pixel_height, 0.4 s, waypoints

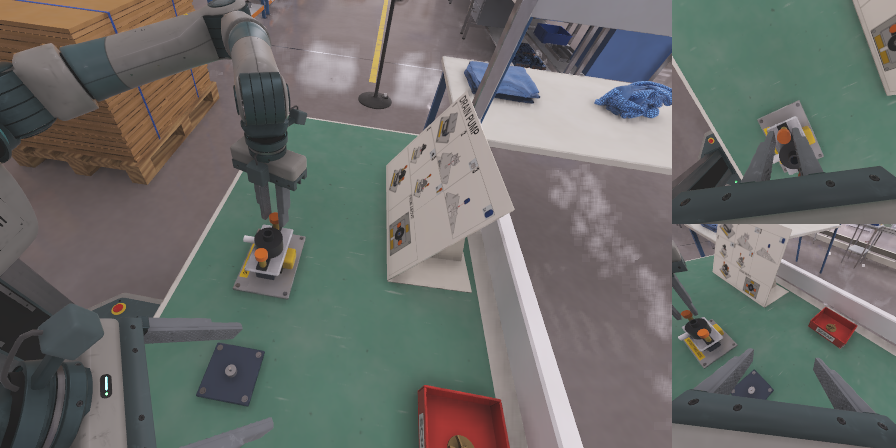R -80 404 103, 63 71 32, 46 0 -89, 110. L -92 484 439, 0 100 0, 91 0 -42, 32. Base. Camera 590, 6 75 66, 100 -8 0

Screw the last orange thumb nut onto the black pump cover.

R242375187 L274215107500481500500 B500500500
